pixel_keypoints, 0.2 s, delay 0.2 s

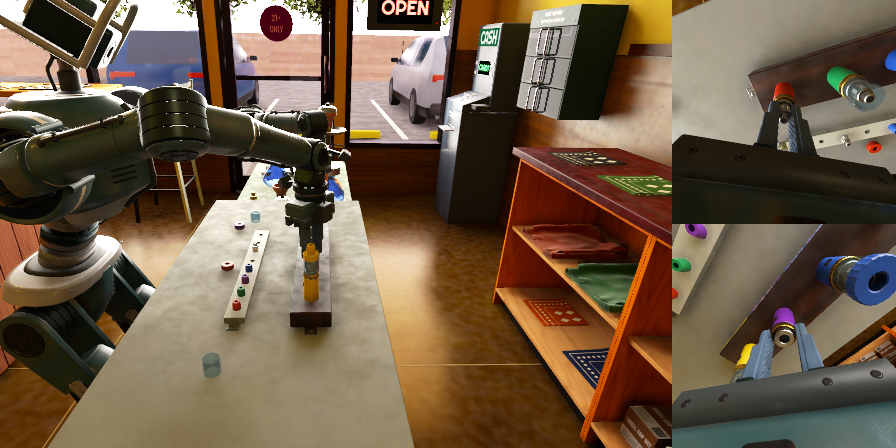R -51 56 893, 0 92 40, 55 -34 76, 29. L -58 -60 1123, 0 92 40, -47 35 -81, 13. Base. Camera 506, 2 -92 -40

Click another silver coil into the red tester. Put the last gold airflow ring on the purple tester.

R475460501469544505481533497 L478398499476465503480461494 B500500500
